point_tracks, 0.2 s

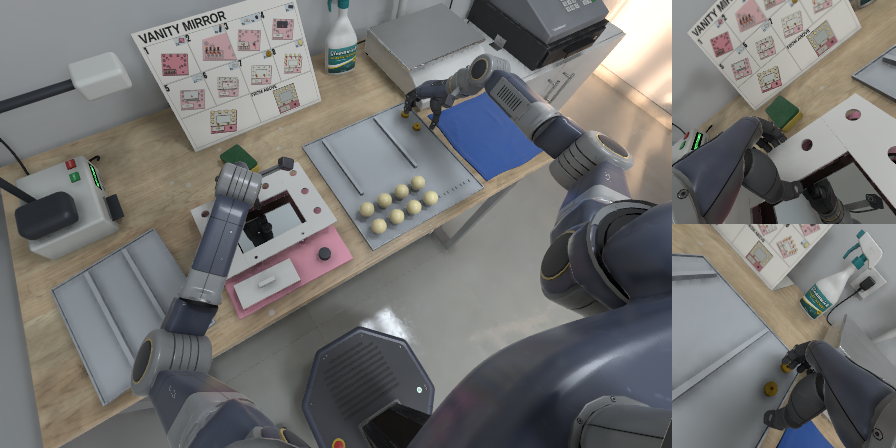R 249 -317 918, -4 44 90, -72 -64 29, 75, tips 15 2 124, 21 91 125, 4 92 125, -13 92 121, -27 90 109. L -215 -76 780, 0 42 91, 50 79 -36, 60, tips 16 -9 125, 21 -84 125, 4 -84 125, -13 -84 122, -28 -80 109. Base. Camera 1611, 3 -44 -90
0: (431.9, 81.7, 0.810)
1: (432.0, 124.9, 0.904)
2: (406.6, 107.7, 0.931)
3: (0.015, 0.002, 0.124)
4: (0.021, 0.091, 0.125)
5: (0.004, 0.092, 0.125)
6: (-0.013, 0.092, 0.121)
7: (-0.027, 0.090, 0.109)
10: (235.4, 164.8, 0.671)
11: (256.0, 204.9, 0.765)
12: (243.3, 181.1, 0.794)
13: (0.016, -0.009, 0.125)
14: (0.021, -0.084, 0.125)
15: (0.004, -0.084, 0.125)
16: (-0.013, -0.084, 0.122)
17: (-0.028, -0.080, 0.109)
base: (0.000, 0.000, 0.000)

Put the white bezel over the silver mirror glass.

0: (431.9, 81.6, 0.810)
1: (432.1, 124.9, 0.904)
2: (406.5, 107.6, 0.931)
4: (0.021, 0.092, 0.125)
7: (-0.027, 0.093, 0.107)
10: (238.3, 167.3, 0.673)
11: (255.4, 203.6, 0.773)
12: (245.3, 183.5, 0.794)
13: (0.015, -0.029, 0.123)
14: (0.021, -0.074, 0.124)
15: (0.004, -0.076, 0.124)
16: (-0.013, -0.082, 0.121)
